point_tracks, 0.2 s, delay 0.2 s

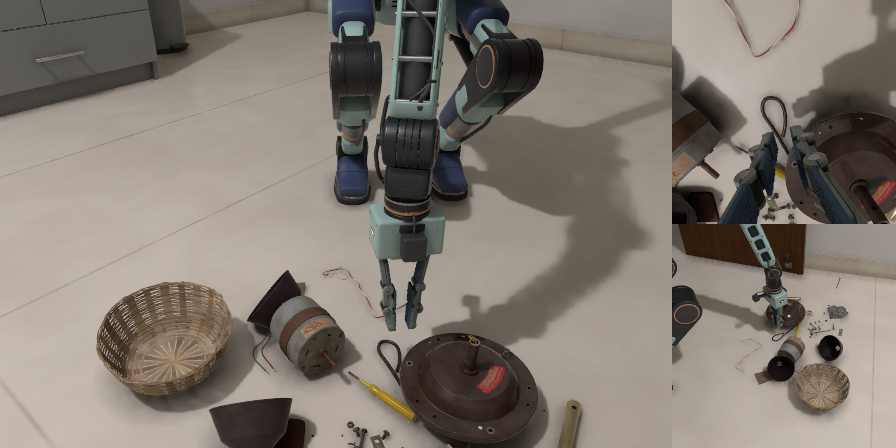R 100 141 806, 1 88 47, 99 -8 12, 19. Camera 636, 0 -85 -53
0: (403.6, 247.4, 0.749)
1: (387.5, 315.2, 0.803)
2: (412.2, 312.6, 0.808)

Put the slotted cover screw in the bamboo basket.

0: (436.5, 242.8, 0.733)
1: (415.7, 308.8, 0.794)
2: (442.3, 311.3, 0.789)
